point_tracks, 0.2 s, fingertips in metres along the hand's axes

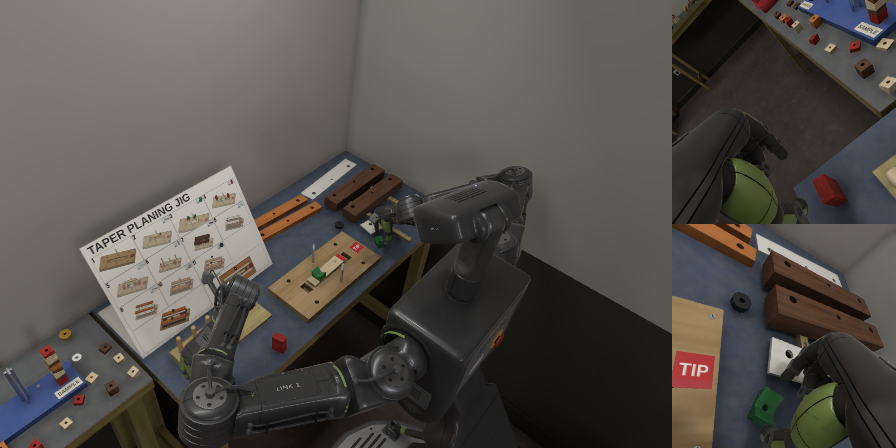R 142 33 1676, -7 72 69, -37 -66 66, 31, tips 15 15 124, 15 78 125, 6 44 74, -10 41 66, -21 39 59. L -296 322 1186, -7 72 69, 73 -43 52, 28, tips 15 -17 124, 15 -76 125, 6 -44 74, -9 -40 65, -22 -39 59. Base. Camera 1204, 7 -73 -68
0: (385.3, 205.0, 1.594)
1: (383.5, 239.0, 1.659)
2: (376.7, 228.2, 1.693)
3 thumb: (0.015, 0.015, 0.124)
4 index: (0.015, 0.078, 0.125)
5 middle: (0.006, 0.044, 0.074)
6 ring: (-0.010, 0.041, 0.066)
7 little: (-0.021, 0.039, 0.059)
10: (196.0, 336.6, 1.104)
11: (211.2, 361.6, 1.199)
12: (192.6, 373.9, 1.174)
13 thumb: (0.015, -0.017, 0.124)
14 index: (0.015, -0.076, 0.125)
15 middle: (0.006, -0.044, 0.074)
16 ring: (-0.009, -0.040, 0.065)
17 little: (-0.022, -0.039, 0.059)
base: (0.000, 0.000, 0.000)

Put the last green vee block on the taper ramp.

0: (384.6, 209.7, 1.607)
1: (382.4, 242.7, 1.674)
2: (376.4, 232.9, 1.704)
3 thumb: (0.015, 0.019, 0.124)
4 index: (0.015, 0.073, 0.125)
7 little: (-0.021, 0.039, 0.058)
10: (196.0, 336.5, 1.104)
11: (211.2, 361.5, 1.199)
12: (192.6, 373.8, 1.174)
15 middle: (0.006, -0.044, 0.073)
16 ring: (-0.010, -0.041, 0.065)
17 little: (-0.022, -0.040, 0.059)
